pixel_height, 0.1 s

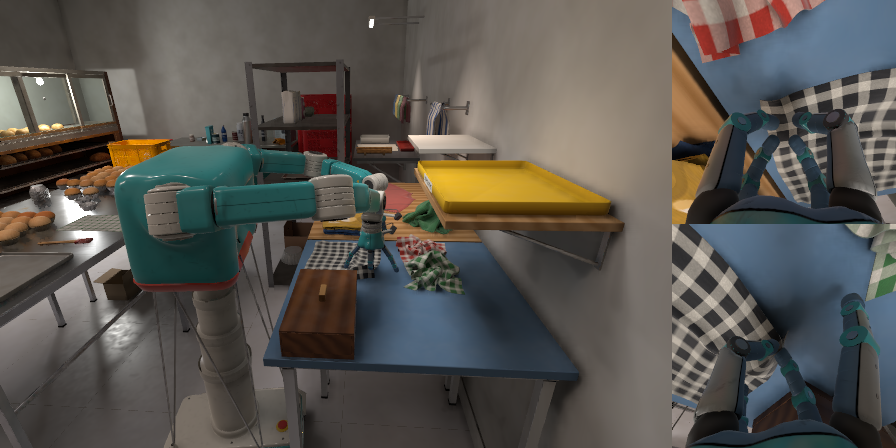R 98 526 933, -1 100 -2, -18 -2 -98, 0, tips 0 -16 121, 79 0 121, 0 -6 121, -75 0 122. L 128 532 1150, -1 100 0, 35 1 -94, 24, tips 0 21 120, 16 0 120, 0 -16 119, -17 0 120. Base. Camera 567, -1 38 93, 100 2 0

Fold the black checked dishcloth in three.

R370267041t500526482i500500500m500468464r500500500 L372239035500492500517t500506503i510500504m500489504r490500504 B500500500
